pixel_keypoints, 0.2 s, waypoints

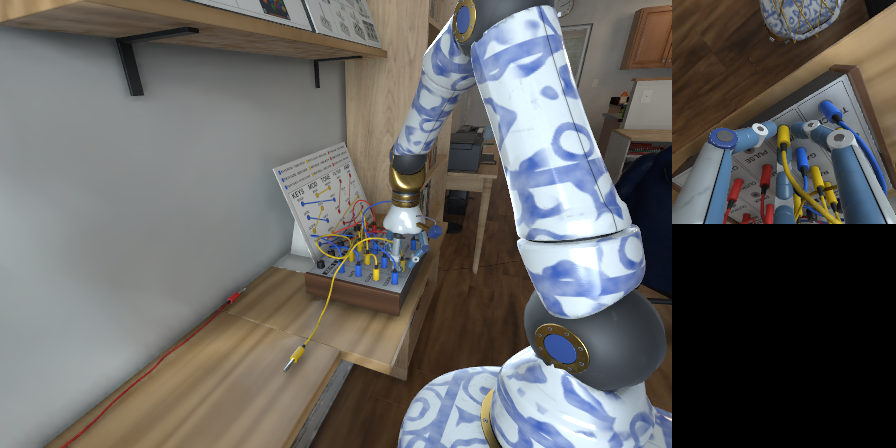R 154 92 755, 3 92 40, -100 3 0, 20, tips 0 -18 146, 14 9 146, -16 9 146. Base. Camera 459, -4 -92 -39

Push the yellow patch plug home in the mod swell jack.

R567486500575557500554558500t500498501i507503501m498501501 B500500500
